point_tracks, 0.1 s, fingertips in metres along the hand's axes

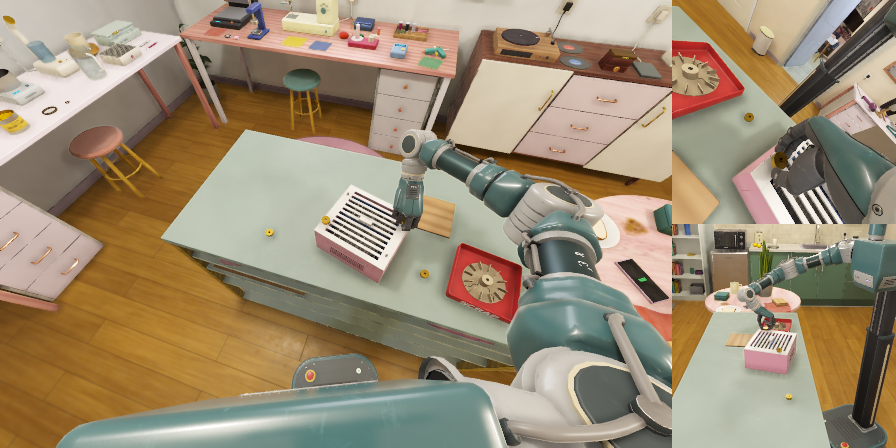R 211 -9 720, 0 52 85, -11 85 -52, 19, tips 15 27 124, 24 62 125, 7 61 125, -10 40 65, -21 39 59. Base. Head -5 58. Camera 739, 0 -53 -85
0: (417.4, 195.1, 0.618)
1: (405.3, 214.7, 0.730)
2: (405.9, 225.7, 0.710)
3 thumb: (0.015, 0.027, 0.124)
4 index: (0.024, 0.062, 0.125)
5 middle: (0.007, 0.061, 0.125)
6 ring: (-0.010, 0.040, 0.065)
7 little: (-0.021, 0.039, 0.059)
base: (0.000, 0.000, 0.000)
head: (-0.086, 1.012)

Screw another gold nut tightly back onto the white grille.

0: (417.4, 195.3, 0.618)
1: (406.8, 217.1, 0.726)
2: (404.4, 223.3, 0.715)
3 thumb: (0.016, 0.036, 0.123)
4 index: (0.023, 0.056, 0.124)
5 middle: (0.006, 0.057, 0.124)
6 ring: (-0.010, 0.040, 0.062)
7 little: (-0.020, 0.039, 0.056)
head: (-0.084, 1.009)
